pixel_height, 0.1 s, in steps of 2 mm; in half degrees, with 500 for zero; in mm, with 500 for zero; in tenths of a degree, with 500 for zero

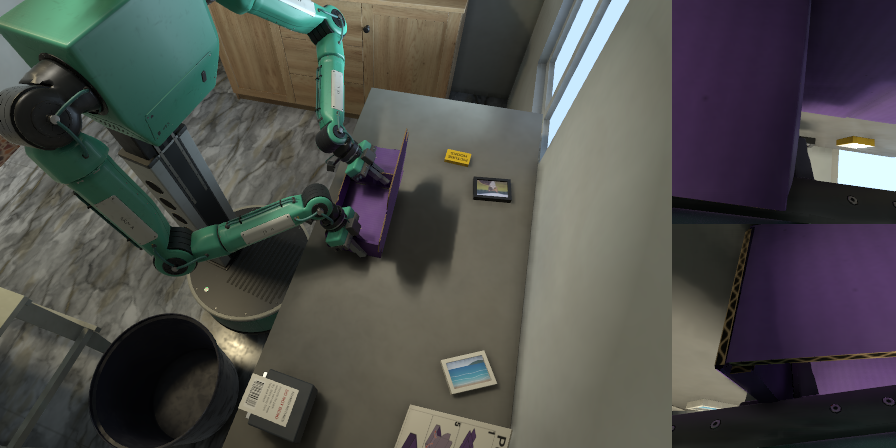R -10 967 498, 50 83 -23, 28 10 96, 14. L 67 951 725, 72 64 -26, 34 0 94, 2. Base. Camera 1812, -7 85 52, 100 9 0

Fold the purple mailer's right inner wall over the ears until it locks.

R362250418502503499491 L384179429500500500498 B500500500
